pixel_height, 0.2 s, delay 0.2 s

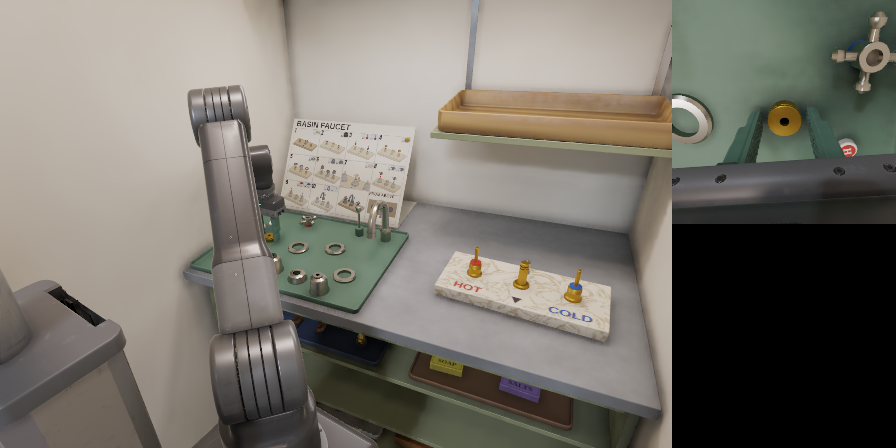R -225 584 1057, 0 100 -1, -86 0 51, 44. Camera 609, -3 47 88, 100 6 0

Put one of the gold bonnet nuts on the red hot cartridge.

R268235020500500500482
